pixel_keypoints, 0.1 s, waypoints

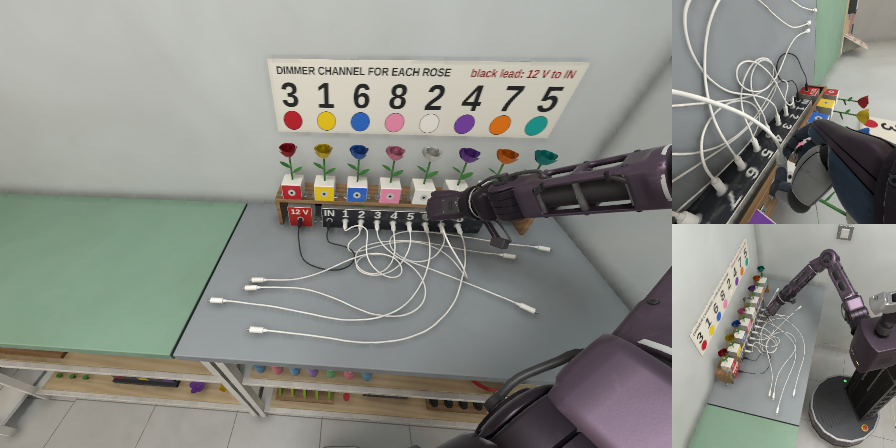R 249 -24 628, 27 3 96, -96 2 27, 2, tips 14 28 90, 17 48 92, 5 38 53, -9 36 47, -18 35 43. Base. Camera 542, 0 -73 -68

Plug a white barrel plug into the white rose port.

R597463571590470565584471560t502513493i500487492m500500500r500500500l500500500 B500500500
